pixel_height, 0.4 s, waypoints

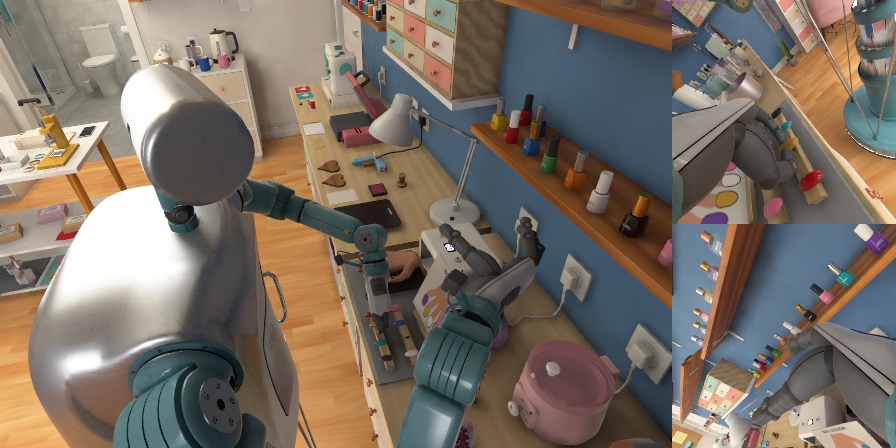R 185 380 484, -7 -14 99, 99 9 9, 96, tips 15 -12 123, 21 106 124, 4 106 125. L 32 823 689, 0 100 0, -17 0 98, 3, tips 18 -33 107, 18 -58 108, 7 -43 66. Base. Camera 863, -5 59 81, 100 9 0

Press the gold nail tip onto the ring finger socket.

R485228482 L376319053501500495497t501497498i501504498m500499499 B500500500
